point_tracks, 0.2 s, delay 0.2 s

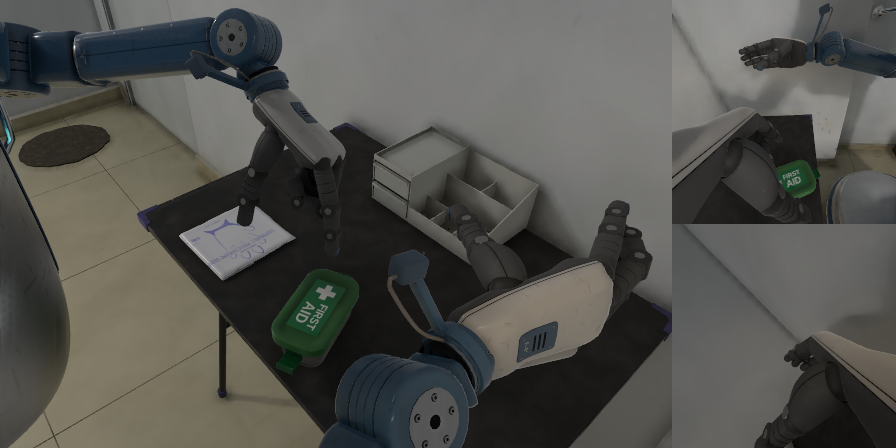R 219 -6 574, 20 -57 80, 97 3 -22, 136, tips 21 -15 175, 30 148 177, 6 149 178, -18 150 173, -40 147 146. L -70 6 767, -18 94 29, -90 -28 34, 86, tips 21 7 177, 21 -140 178, 9 -62 106, -14 -57 93, -31 -55 85. Camera 1454, 0 -76 -65
0: (549.3, 291.8, 0.478)
1: (461.8, 215.9, 0.592)
2: (613.9, 219.5, 0.557)
3: (0.021, -0.015, 0.175)
4: (0.030, 0.148, 0.177)
5: (0.006, 0.149, 0.178)
6: (-0.018, 0.150, 0.173)
7: (-0.040, 0.147, 0.146)
10: (300.6, 146.4, 0.732)
11: (256.3, 217.1, 0.785)
12: (319.5, 237.8, 0.749)
13: (0.021, 0.007, 0.177)
14: (0.021, -0.140, 0.178)
15: (0.009, -0.062, 0.106)
16: (-0.014, -0.057, 0.093)
17: (-0.031, -0.055, 0.085)

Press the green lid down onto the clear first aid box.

done
